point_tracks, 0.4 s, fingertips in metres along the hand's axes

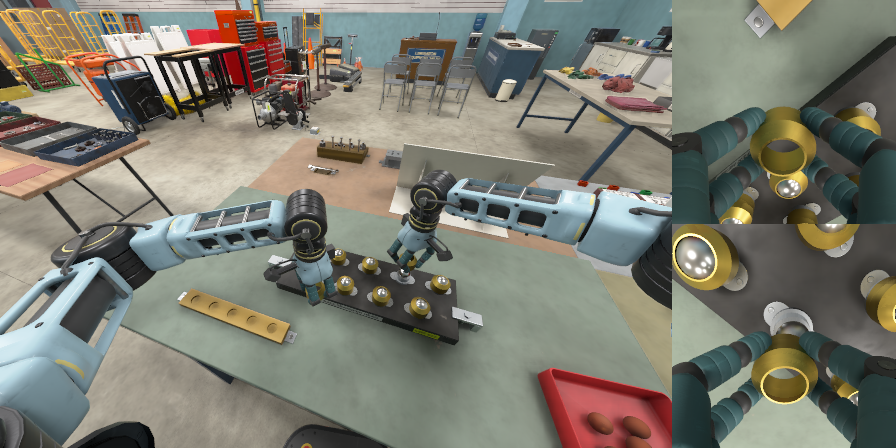R 189 96 584, 0 72 69, -91 30 -30, 18, tips 19 -16 129, 19 18 130, -19 21 130, -19 -20 130. L -47 148 511, 0 73 68, -48 -60 64, 22, tips 19 18 130, 19 -20 130, -19 -20 131, -19 19 130. Base. Camera 1420, 0 -72 -69
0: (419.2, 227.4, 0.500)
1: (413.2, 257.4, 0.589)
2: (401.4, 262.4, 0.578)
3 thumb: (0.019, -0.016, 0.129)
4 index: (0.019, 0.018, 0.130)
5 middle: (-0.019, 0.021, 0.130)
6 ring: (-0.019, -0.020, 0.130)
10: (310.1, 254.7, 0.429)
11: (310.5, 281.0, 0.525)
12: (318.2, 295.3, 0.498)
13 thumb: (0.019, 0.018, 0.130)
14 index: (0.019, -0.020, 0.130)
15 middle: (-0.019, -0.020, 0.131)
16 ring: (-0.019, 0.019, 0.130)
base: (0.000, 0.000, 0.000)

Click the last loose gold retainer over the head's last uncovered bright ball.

0: (414.1, 241.5, 0.523)
1: (406.8, 269.7, 0.609)
2: (400.0, 272.7, 0.602)
3 thumb: (0.018, 0.002, 0.122)
4 index: (0.019, -0.012, 0.115)
5 middle: (-0.019, -0.010, 0.115)
6 ring: (-0.019, 0.010, 0.115)
10: (303.6, 213.8, 0.516)
11: (306.1, 244.2, 0.607)
12: (310.2, 251.0, 0.590)
13 thumb: (0.018, -0.002, 0.121)
14 index: (0.019, 0.012, 0.114)
15 middle: (-0.019, 0.012, 0.115)
16 ring: (-0.019, -0.012, 0.114)
